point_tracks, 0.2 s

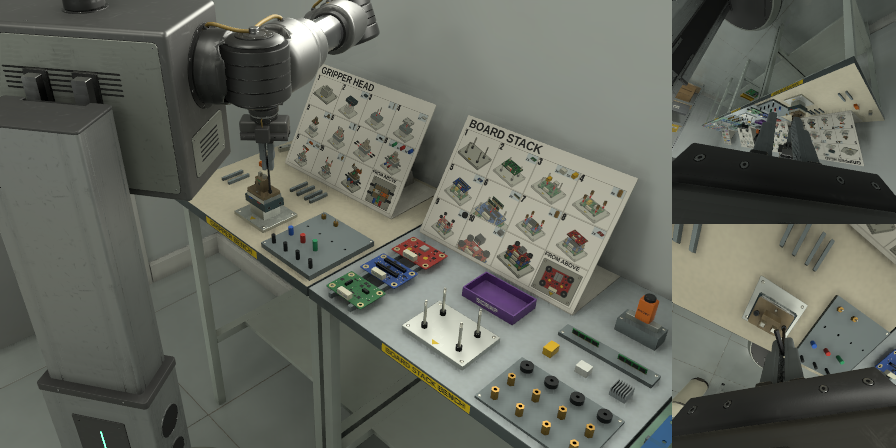R -163 -143 1613, 2 84 55, 100 3 -7, 4. L -589 -219 1580, 70 68 23, 24 -53 82, 22. Base. Camera 1774, -1 -84 -54
0: (263.3, 117.1, 1.547)
1: (262.0, 163.2, 1.614)
2: (272.0, 163.4, 1.612)
10: (43.9, 92.7, 1.552)
11: (89.4, 126.1, 1.597)
12: (79.7, 133.4, 1.563)
base: (0.000, 0.000, 0.000)

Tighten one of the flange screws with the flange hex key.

0: (263.3, 118.3, 1.549)
1: (263.7, 163.5, 1.619)
2: (270.5, 165.4, 1.610)
10: (44.1, 92.7, 1.553)
11: (89.5, 126.0, 1.598)
12: (79.9, 133.3, 1.564)
